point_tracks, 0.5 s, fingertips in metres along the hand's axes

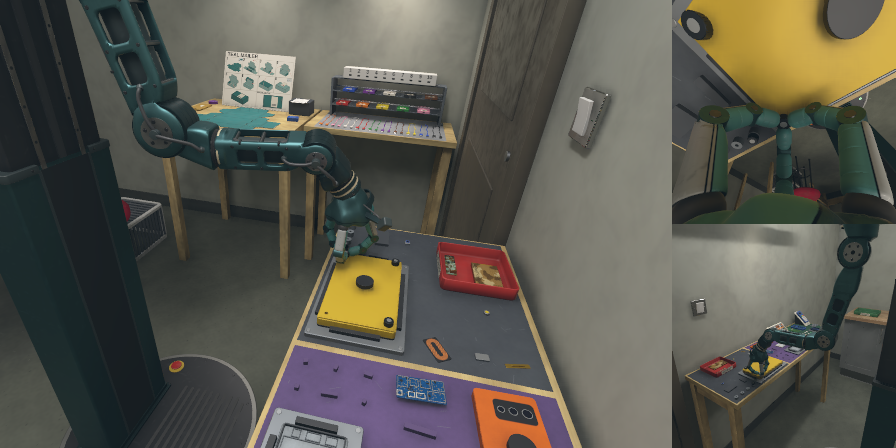R 19 69 788, -7 87 49, -97 5 -23, 11, tips 0 -14 136, 12 7 136, -11 6 136. Base. Camera 1305, 6 -88 -48
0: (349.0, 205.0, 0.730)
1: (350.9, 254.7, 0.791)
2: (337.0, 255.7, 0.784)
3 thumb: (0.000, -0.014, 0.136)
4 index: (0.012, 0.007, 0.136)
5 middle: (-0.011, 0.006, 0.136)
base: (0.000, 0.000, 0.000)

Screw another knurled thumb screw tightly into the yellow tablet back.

0: (349.1, 203.8, 0.729)
1: (349.1, 254.1, 0.789)
2: (340.0, 254.8, 0.784)
3 thumb: (0.000, -0.009, 0.133)
4 index: (0.004, 0.005, 0.132)
5 middle: (-0.004, 0.005, 0.131)
